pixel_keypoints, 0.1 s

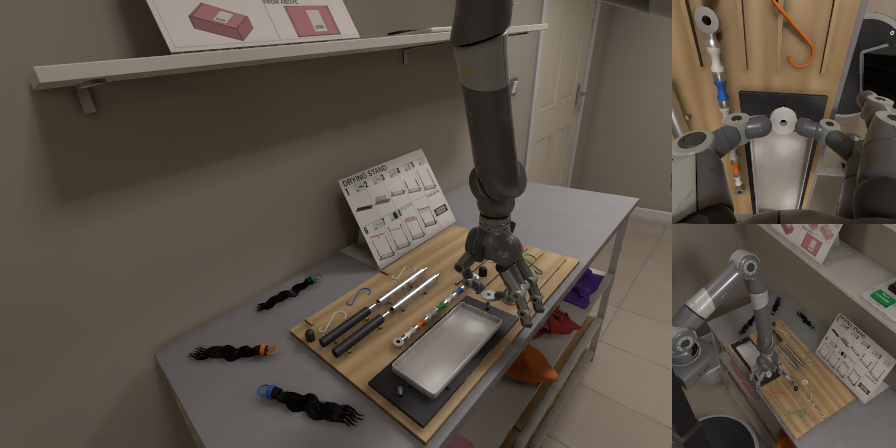R 353 163 802, 13 90 42, 66 24 -71, 26, tips 0 -26 158, 30 95 176, 0 23 159, -30 95 176. Base. Camera 588, -12 -90 -42

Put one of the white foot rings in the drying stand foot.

R654539503645603495658610508t500505498i500500499m500494497r500500500 B500500500
